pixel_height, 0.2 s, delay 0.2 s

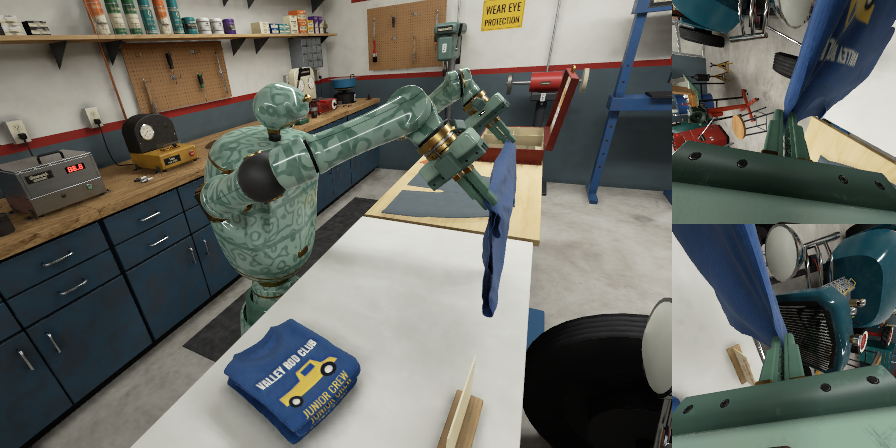R 251 259 561, 61 72 -33, 63 -69 -35, 4. L 458 257 939, 61 72 -34, -63 70 34, 5. Base. Camera 631, -4 45 89, 100 8 0

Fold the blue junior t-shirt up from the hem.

R481212347502500503496 L504148350502500504502 B500500500
